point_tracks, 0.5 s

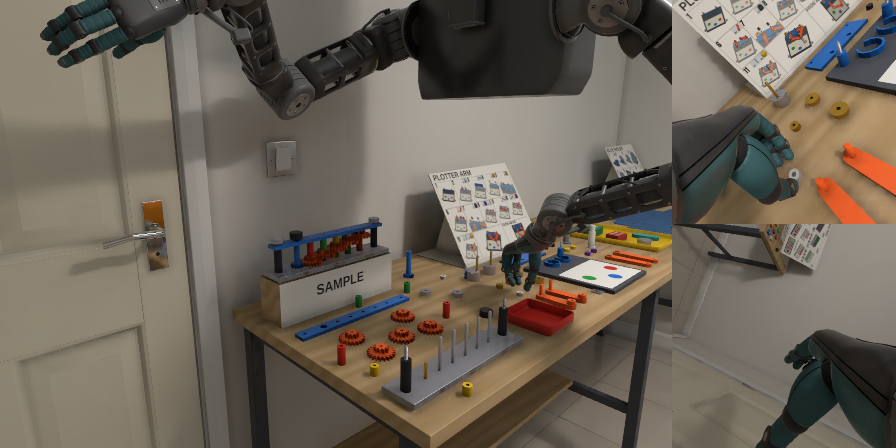R -324 -229 627, -86 40 32, -16 37 -91, 96, tips 15 -12 123, 21 106 124, 4 106 125, -13 107 122. L 457 145 1152, 2 97 23, 35 21 -91, 23, tips 15 -28 124, 24 -66 126, 6 -66 125, -10 -40 66. Base. Camera 451, -2 -97 -23
0: (160.1, 3.5, 0.589)
1: (118.8, 50.7, 0.680)
2: (63.6, 54.4, 0.574)
3: (0.015, -0.012, 0.123)
4: (0.021, 0.106, 0.124)
5: (0.004, 0.106, 0.125)
6: (-0.013, 0.107, 0.122)
10: (524.1, 234.8, 1.124)
11: (526.6, 284.8, 1.133)
12: (514.2, 279.1, 1.172)
13: (0.015, -0.028, 0.124)
14: (0.024, -0.066, 0.126)
15: (0.006, -0.066, 0.125)
16: (-0.010, -0.040, 0.066)
base: (0.000, 0.000, 0.000)

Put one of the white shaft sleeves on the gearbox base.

0: (160.2, 3.7, 0.589)
1: (118.9, 51.0, 0.679)
2: (63.7, 54.6, 0.574)
10: (523.3, 240.5, 1.127)
11: (525.8, 290.3, 1.135)
12: (513.4, 284.4, 1.175)
16: (-0.010, -0.040, 0.065)
